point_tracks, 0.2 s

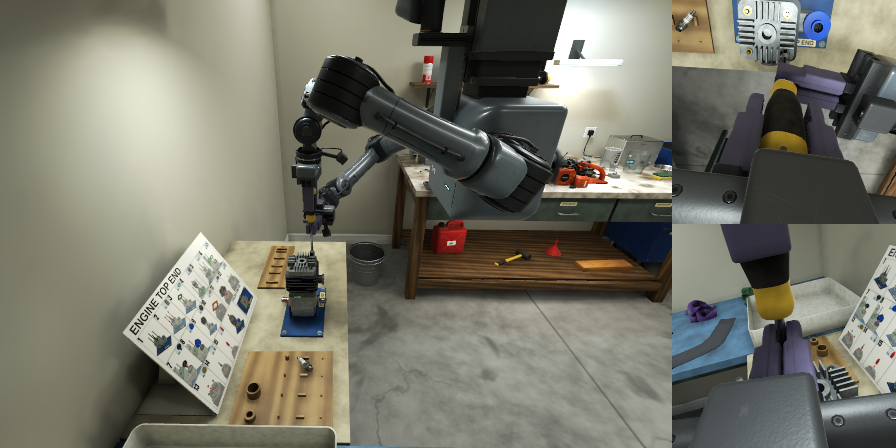R -72 14 982, -19 46 -87, -98 -9 17, 6. L -72 -57 943, -1 89 46, 14 -45 88, 34. Base. Camera 772, 0 -89 -46
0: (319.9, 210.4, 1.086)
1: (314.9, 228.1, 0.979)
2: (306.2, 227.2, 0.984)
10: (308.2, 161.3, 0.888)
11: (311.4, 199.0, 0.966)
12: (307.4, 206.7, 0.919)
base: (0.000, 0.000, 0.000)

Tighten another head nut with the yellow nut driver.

0: (320.0, 210.3, 1.086)
1: (314.6, 228.0, 0.979)
2: (306.6, 227.2, 0.983)
10: (308.2, 161.3, 0.888)
11: (311.3, 199.3, 0.964)
12: (307.5, 206.2, 0.921)
